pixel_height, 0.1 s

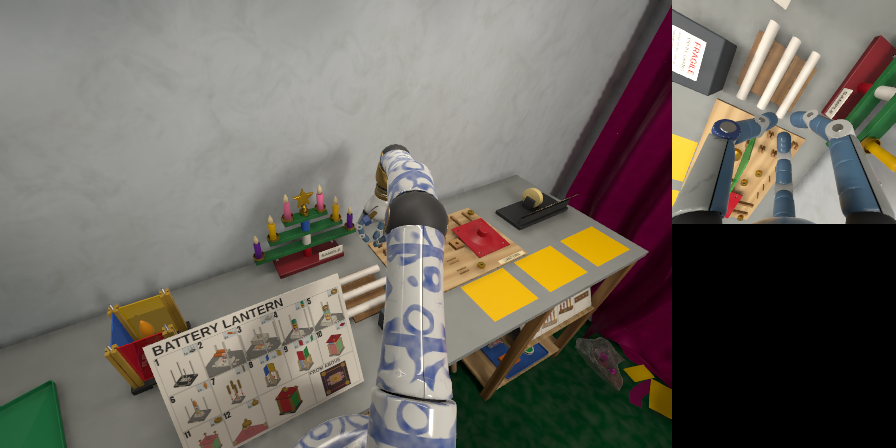R 107 648 699, -14 99 -5, -45 -2 89, 19, tips 0 -17 147, 15 8 146, -15 9 147. Base. Camera 858, 0 65 76, 100 0 0

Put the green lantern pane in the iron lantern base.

R376236209501500500501t500500500i500500500m500500500 B500500500
